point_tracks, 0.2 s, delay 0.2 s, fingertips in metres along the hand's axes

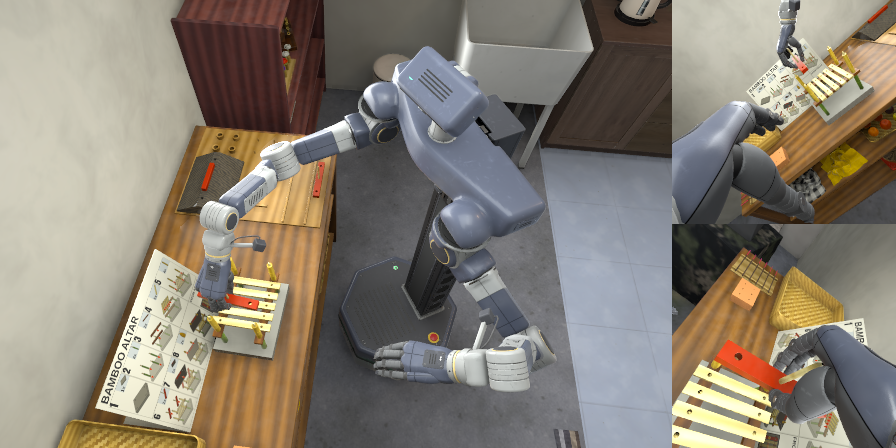R -278 190 1165, 2 52 86, -25 83 -50, 18, tips 15 30 124, 24 63 125, 6 64 125, -10 42 56, -22 42 51. L 149 296 969, -23 46 86, 94 34 7, 96, tips 15 12 123, 21 -106 124, 4 -106 125, -13 -107 122, -28 -104 102. Base. Camera 1374, 0 -53 -85
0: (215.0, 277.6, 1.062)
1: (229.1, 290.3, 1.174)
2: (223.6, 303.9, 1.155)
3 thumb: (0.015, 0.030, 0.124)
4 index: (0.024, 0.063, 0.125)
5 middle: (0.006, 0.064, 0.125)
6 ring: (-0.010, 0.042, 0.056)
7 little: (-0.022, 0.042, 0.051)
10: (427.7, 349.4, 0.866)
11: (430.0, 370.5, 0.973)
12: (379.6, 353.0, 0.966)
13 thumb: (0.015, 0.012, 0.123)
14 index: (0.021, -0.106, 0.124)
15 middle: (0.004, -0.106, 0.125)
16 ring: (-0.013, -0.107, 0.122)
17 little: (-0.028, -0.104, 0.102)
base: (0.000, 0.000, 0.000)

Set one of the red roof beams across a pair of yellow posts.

0: (216.4, 298.1, 1.063)
1: (228.9, 311.8, 1.171)
2: (226.2, 320.5, 1.159)
3 thumb: (0.018, 0.053, 0.115)
4 index: (0.022, 0.051, 0.121)
5 middle: (0.005, 0.053, 0.120)
6 ring: (-0.010, 0.042, 0.057)
7 little: (-0.021, 0.041, 0.052)
10: (427.7, 349.4, 0.866)
11: (430.0, 370.5, 0.973)
12: (379.6, 353.0, 0.965)
